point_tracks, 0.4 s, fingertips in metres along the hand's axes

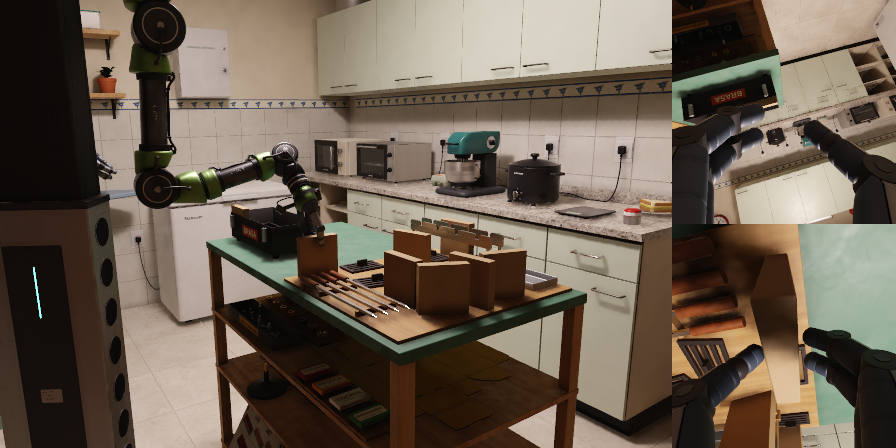R -54 41 1426, 25 92 31, -44 -17 88, 32, tips 0 -25 145, 12 24 147, -12 24 146. L -727 -173 1655, 60 47 65, -44 -49 75, 33, tips 0 26 146, 12 -25 147, -12 -25 147. Base. Camera 440, -2 -98 -20
0: (303.7, 197.3, 1.390)
1: (319.3, 239.9, 1.404)
2: (311.5, 236.1, 1.449)
3 thumb: (0.000, -0.025, 0.145)
4 index: (0.012, 0.024, 0.147)
5 middle: (-0.012, 0.024, 0.146)
10: (72.9, 147.8, 1.576)
11: (106.9, 165.4, 1.675)
12: (108.6, 172.3, 1.635)
13 thumb: (0.000, 0.026, 0.146)
14 index: (0.012, -0.025, 0.147)
15 middle: (-0.012, -0.025, 0.147)
base: (0.000, 0.000, 0.000)

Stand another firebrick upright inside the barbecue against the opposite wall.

0: (303.9, 197.3, 1.389)
1: (318.9, 239.5, 1.407)
2: (312.5, 236.4, 1.445)
3 thumb: (0.000, -0.021, 0.145)
4 index: (0.012, 0.020, 0.147)
5 middle: (-0.012, 0.020, 0.146)
10: (73.0, 147.8, 1.576)
11: (106.9, 165.4, 1.674)
12: (108.7, 172.3, 1.635)
14 index: (0.012, -0.024, 0.146)
15 middle: (-0.012, -0.024, 0.146)
